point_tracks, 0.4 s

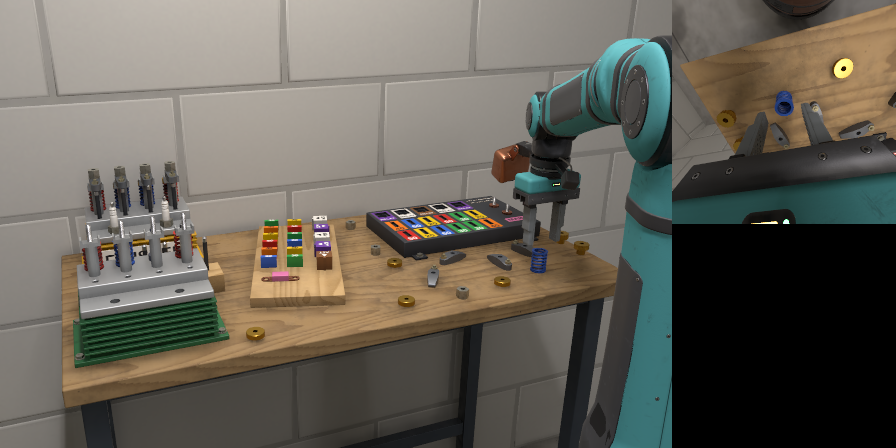R 381 22 1253, 0 94 35, -94 13 -33, 48. Base. Camera 531, 0 -94 -35
0: (547.5, 172.5, 1.211)
1: (555.8, 232.6, 1.264)
2: (525.3, 237.5, 1.242)
base: (0.000, 0.000, 0.000)

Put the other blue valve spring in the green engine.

0: (545.9, 189.4, 1.222)
1: (554.3, 248.3, 1.275)
2: (524.0, 253.4, 1.252)
